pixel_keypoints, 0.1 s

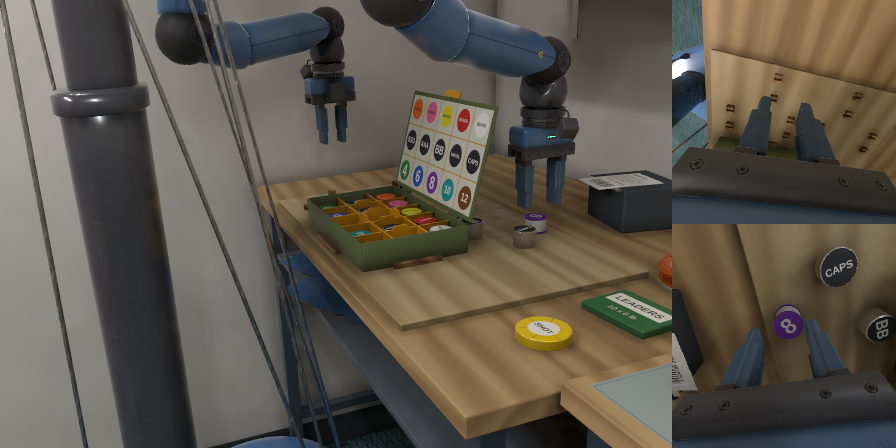R 340 -43 1072, 6 95 31, -95 15 -29, 46. L -7 -184 1350, 6 95 31, 93 -17 33, 29. Base. Camera 376, -6 -95 -31

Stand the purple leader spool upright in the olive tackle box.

R703356500717458500684466500 L492282500 B500500500
